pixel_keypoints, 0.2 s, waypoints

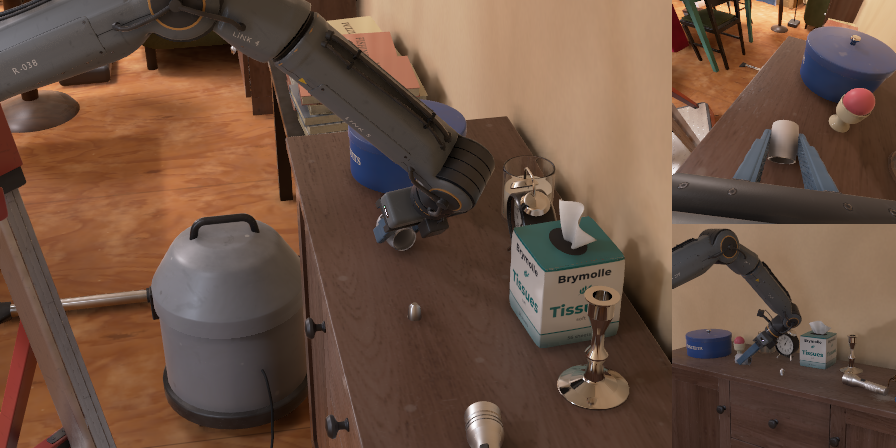R 92 9 1709, -25 27 93, 92 -22 31, 42. Camera 903, -4 -86 -51

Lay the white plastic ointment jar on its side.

R584478501542517501576504500
